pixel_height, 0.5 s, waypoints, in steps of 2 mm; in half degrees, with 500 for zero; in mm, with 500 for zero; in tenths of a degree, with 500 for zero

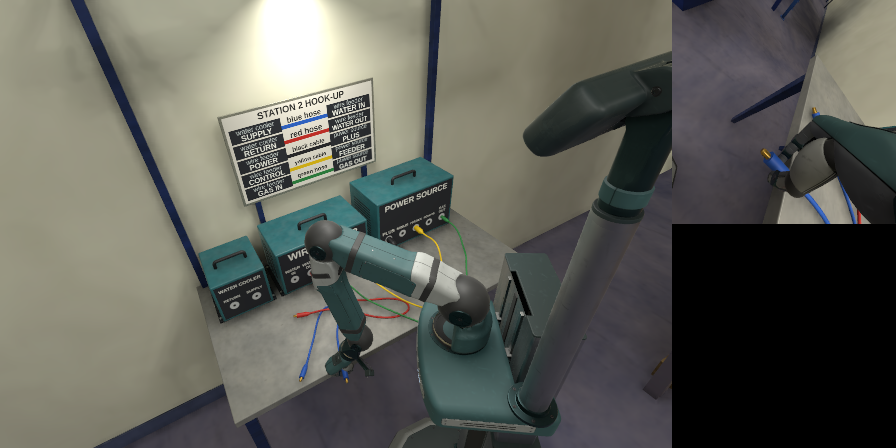R -84 1119 677, 20 94 28, -96 24 -11, 4, tips 15 32 124, 16 59 125, 7 44 68. Base. Camera 1977, -6 59 80, 100 10 0

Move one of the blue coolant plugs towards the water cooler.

R330372435487528516496t502517494i503484494m500500496 B500500500
